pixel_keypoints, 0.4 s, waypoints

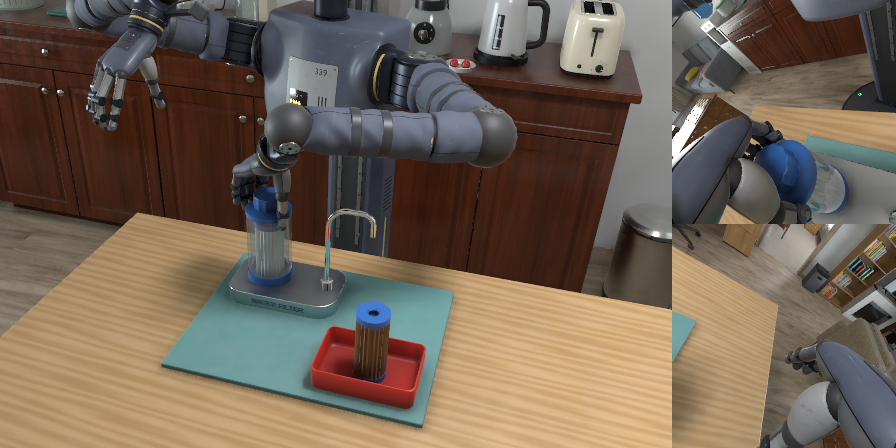R -346 -193 1181, -3 86 51, -54 42 -73, 96, tips 15 -12 123, 21 106 124, 4 106 125, -13 107 122, -28 104 102. L -114 -22 1173, -3 86 51, 51 45 -73, 72, tips 17 -4 125, 21 -91 125, 4 -91 125, -13 -85 122, -28 -88 109. Camera 760, 3 -86 -51

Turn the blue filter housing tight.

R291230500324318500274348500 L431382501453494503414461499t500509500i500492500m500492500r500490500l500491497
